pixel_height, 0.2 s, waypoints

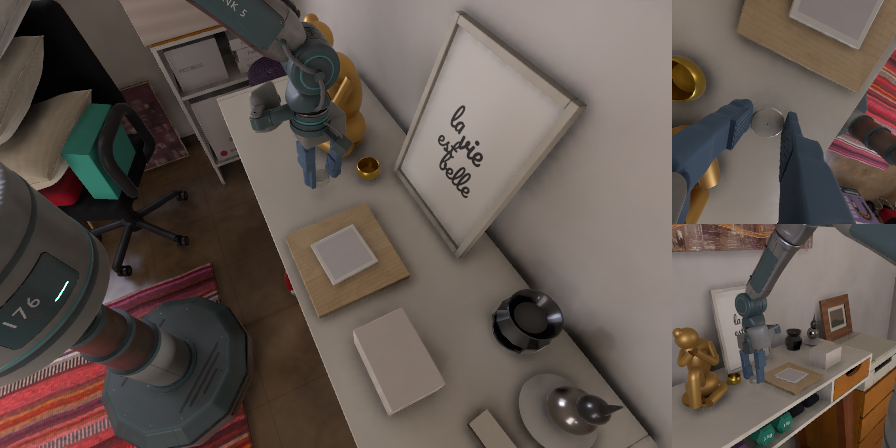R -83 544 455, -9 99 -6, -85 -11 -52, 36. Camera 604, -6 84 54, 100 7 0

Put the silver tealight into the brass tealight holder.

R334165070500500500498
